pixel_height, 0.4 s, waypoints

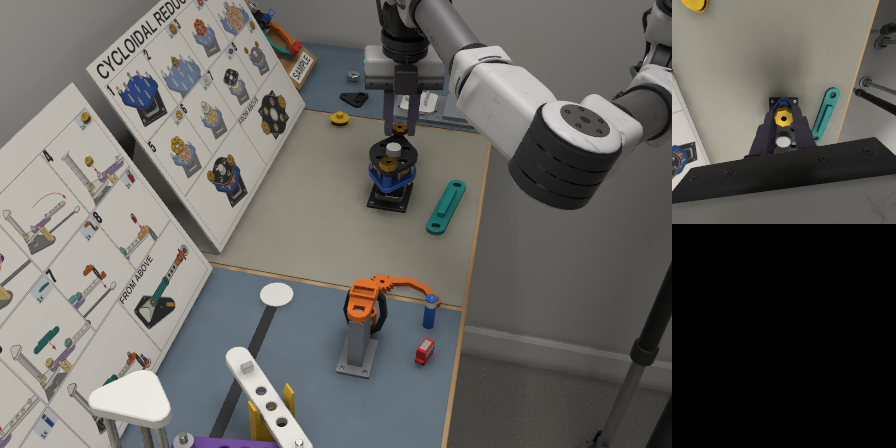R 105 598 971, 1 100 -1, 100 -1 0, 23. Camera 697, 1 63 78, 100 -2 0

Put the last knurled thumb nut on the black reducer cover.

R398126097502609499477
